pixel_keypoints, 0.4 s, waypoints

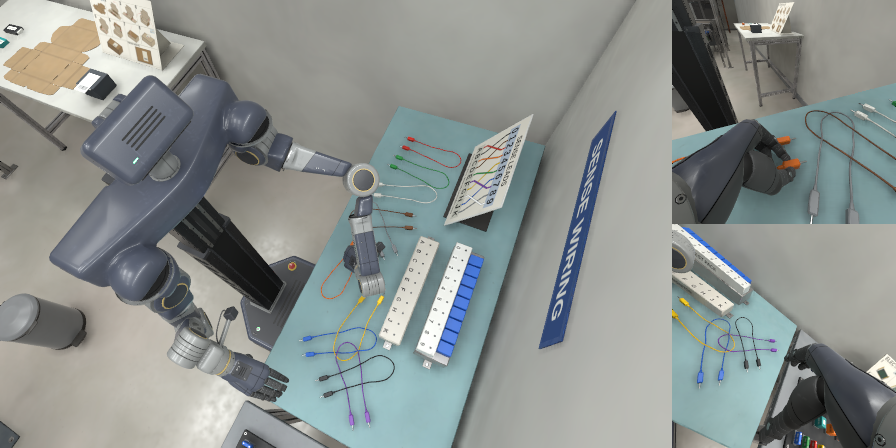R -183 380 945, 12 43 90, 90 35 -28, 96, tips 15 -12 123, 21 106 124, 4 106 125, -13 107 122, -28 104 102. L 99 92 1282, 42 -11 90, 85 40 -35, 1, tips 16 -35 124, 16 -57 125, 7 -44 66, -10 -41 58, -21 -40 52. Base. Camera 1222, -12 -43 -89

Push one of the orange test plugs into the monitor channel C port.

R413713500410703500448734500 L521532470534535476531533473t501490497i502509497m500499497r499498498l500500499 B500500500
